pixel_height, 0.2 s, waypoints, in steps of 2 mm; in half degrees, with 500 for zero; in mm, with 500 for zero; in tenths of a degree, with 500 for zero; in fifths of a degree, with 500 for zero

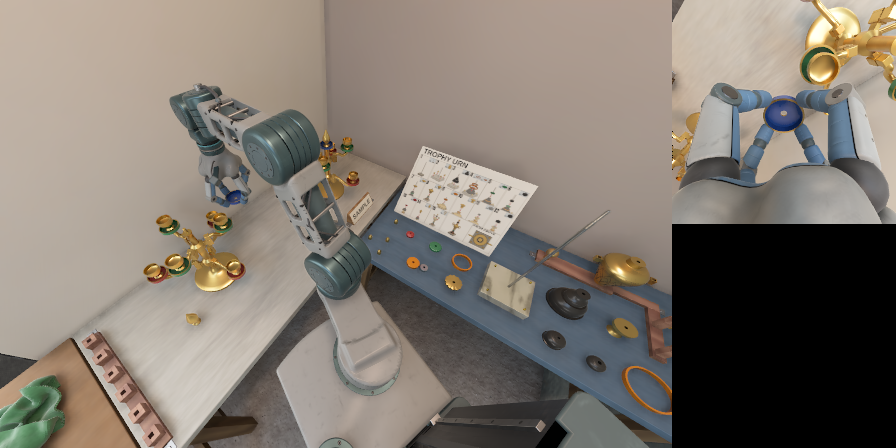R -311 501 524, 0 100 0, -87 0 50, 51, tips 0 -35 157, 35 0 157, 0 35 157, -35 0 157. Base. Head -33 51. Camera 1549, 0 77 63, 100 0 0

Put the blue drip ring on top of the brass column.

R212197537499499502486t500511497i482500493m500482493r518500493 B500500500 E504500
